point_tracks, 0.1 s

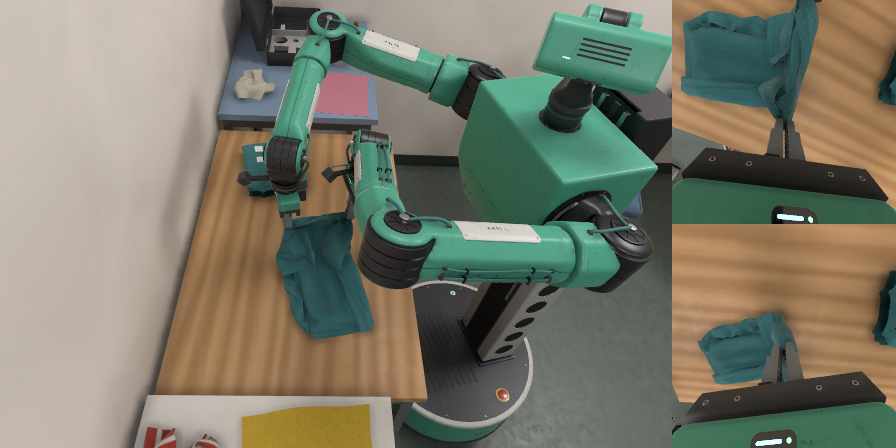R -121 -8 1106, -6 65 75, -24 -74 63, 7. L 37 -29 1141, -20 68 71, -24 -74 63, 4. Base. Camera 999, 5 -65 -76
0: (284.7, 184.6, 1.015)
1: (287.0, 223.7, 1.097)
2: (285.1, 215.6, 1.114)
10: (360.7, 176.2, 1.056)
11: (348.1, 208.2, 1.148)
12: (350.6, 215.0, 1.133)
base: (0.000, 0.000, 0.000)

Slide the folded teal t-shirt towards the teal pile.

0: (282.8, 184.5, 1.050)
1: (285.1, 222.4, 1.132)
2: (283.2, 214.6, 1.149)
10: (357.0, 176.2, 1.090)
11: (345.2, 207.8, 1.181)
12: (347.2, 213.3, 1.168)
